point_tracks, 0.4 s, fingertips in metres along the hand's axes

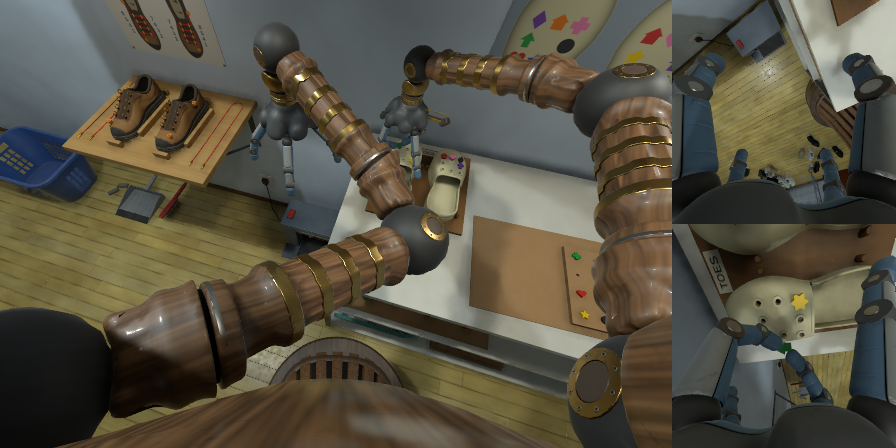R 208 -259 977, 0 48 88, -95 28 -16, 14, tips 0 -17 163, 135 0 167, 0 17 163, -137 0 165. L -106 -179 779, 0 48 88, 100 3 -2, 195, tips 0 110 179, 110 0 179, 0 -110 179, -110 0 179. Base. Camera 853, 0 -48 -88
0: (405.6, 115.8, 0.871)
1: (402.6, 143.5, 0.979)
2: (393.2, 146.1, 0.974)
3 thumb: (0.000, -0.017, 0.163)
4 index: (0.135, 0.000, 0.167)
5 middle: (0.000, 0.017, 0.163)
6 ring: (-0.137, 0.000, 0.165)
10: (288.5, 119.0, 0.674)
11: (335.7, 156.1, 0.777)
12: (254.4, 153.9, 0.781)
13 thumb: (0.000, 0.110, 0.179)
14 index: (0.110, 0.000, 0.179)
15 middle: (0.000, -0.110, 0.179)
16 ring: (-0.110, 0.000, 0.179)
base: (0.000, 0.000, 0.000)

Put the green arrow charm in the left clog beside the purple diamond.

0: (405.2, 117.9, 0.878)
1: (401.8, 145.3, 0.986)
2: (393.4, 147.6, 0.981)
3 thumb: (0.000, -0.016, 0.162)
4 index: (0.140, 0.000, 0.162)
5 middle: (0.000, 0.015, 0.161)
10: (288.4, 119.0, 0.674)
11: (335.6, 156.1, 0.777)
12: (254.3, 153.9, 0.781)
